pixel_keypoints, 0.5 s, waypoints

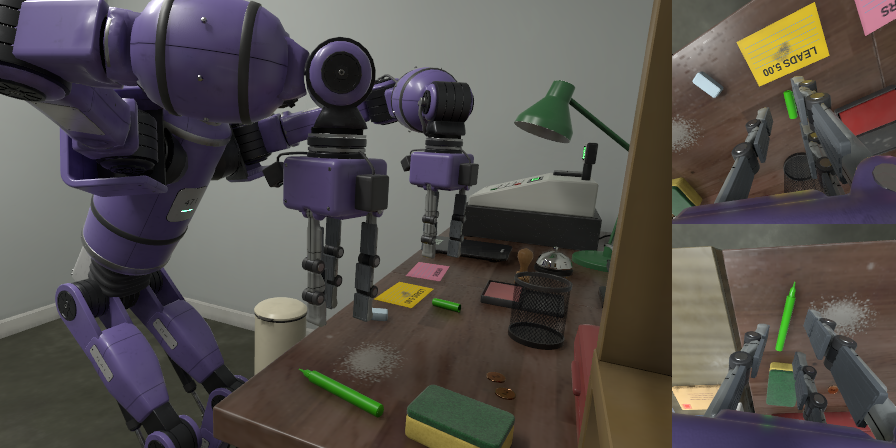R -5 89 521, -3 98 19, 66 -12 74, 36. L 179 37 816, -4 98 20, 66 -12 74, 30. Camera 306, 4 -98 -20

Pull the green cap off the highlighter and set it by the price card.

done
